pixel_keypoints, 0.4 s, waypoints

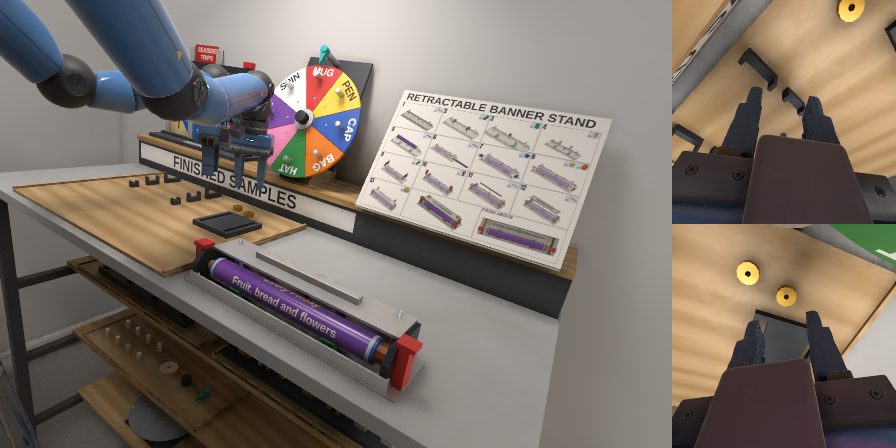R -213 -100 955, -15 94 31, 99 15 1, 42. L -334 -146 1032, -15 94 31, 8 33 -94, 42. Base. Camera 1258, 15 -94 -32

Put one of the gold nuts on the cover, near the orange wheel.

R417401523401469522425474524 L376347496371420497377412497 B500500499
